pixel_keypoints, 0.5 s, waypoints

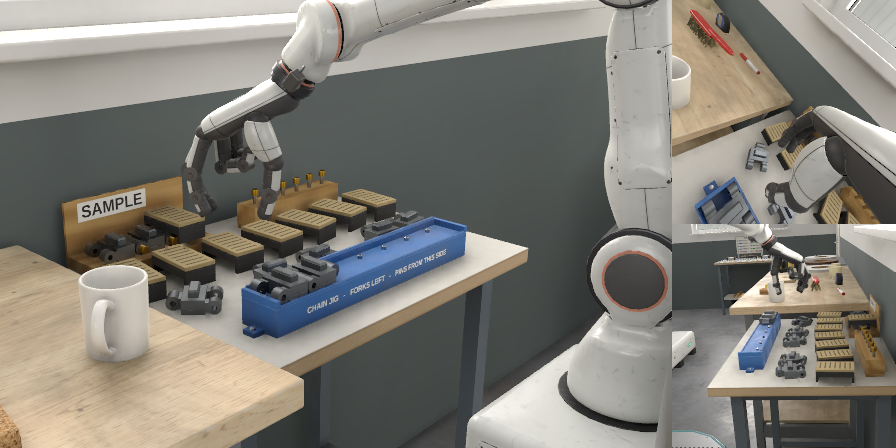R -149 -29 1257, -2 95 30, -97 -10 24, 69, tips 21 21 176, 33 111 178, 9 111 178, -14 57 93, -30 57 83. Base. Camera 538, 2 -95 -32

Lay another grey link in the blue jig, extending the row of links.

R377384505396513488361490523t500499500i500501500m500501500r500500500l500499501 B500500500
